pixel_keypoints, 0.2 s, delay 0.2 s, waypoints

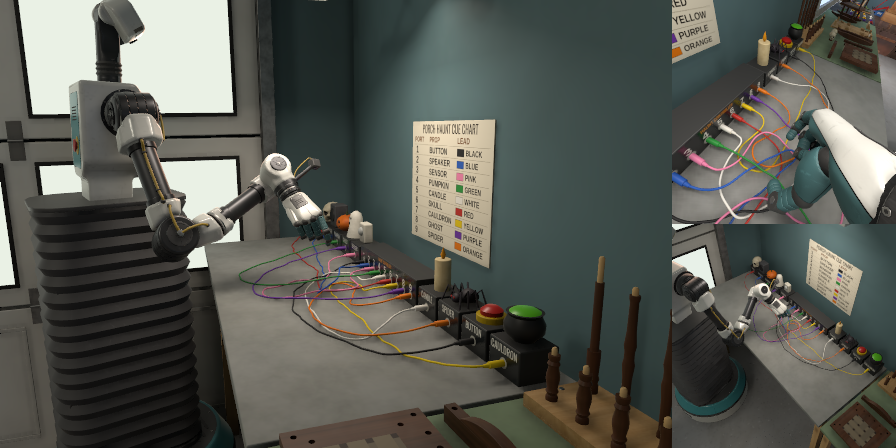R -34 43 1318, 35 86 37, 41 21 -89, 39, tips 15 10 115, 15 84 116, 7 44 74, -10 40 66, -21 39 60. Base. Camera 419, -2 -98 -19

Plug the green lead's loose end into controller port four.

done
